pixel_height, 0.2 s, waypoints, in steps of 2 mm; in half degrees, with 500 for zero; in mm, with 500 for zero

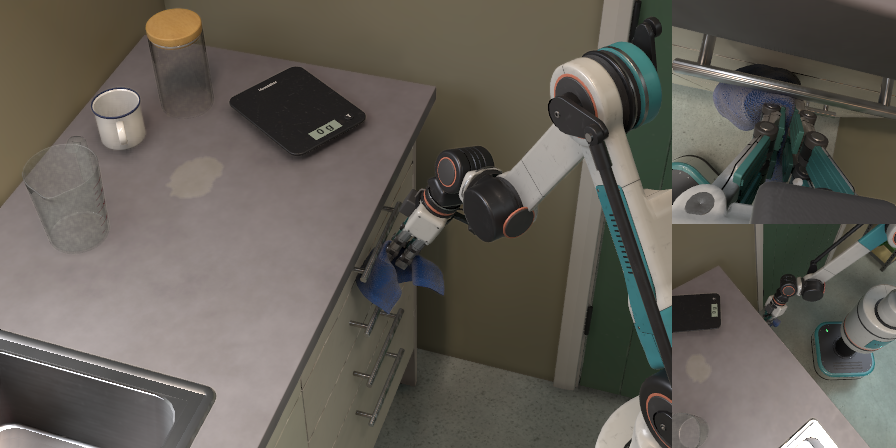R 37 1411 1386, -42 89 16, 36 0 93, 5. Camera 2198, -4 69 72, 100 5 0

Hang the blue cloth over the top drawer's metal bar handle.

R421243410505501515495
